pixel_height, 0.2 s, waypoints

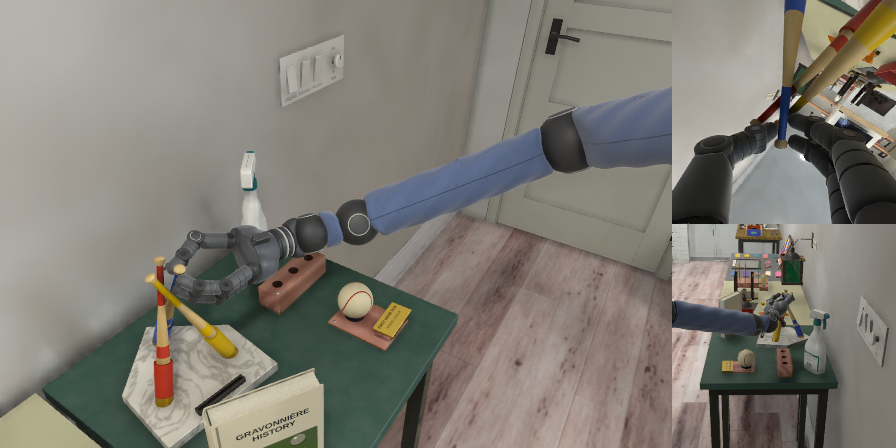R -243 534 635, -76 -12 -64, 54 43 -72, 12, tips 0 -19 176, 15 15 178, -15 17 177. Base. Camera 758, 1 56 83, 100 -1 0

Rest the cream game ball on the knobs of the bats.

R182275224500500500503t500500501i500504500m500502501 B500500500
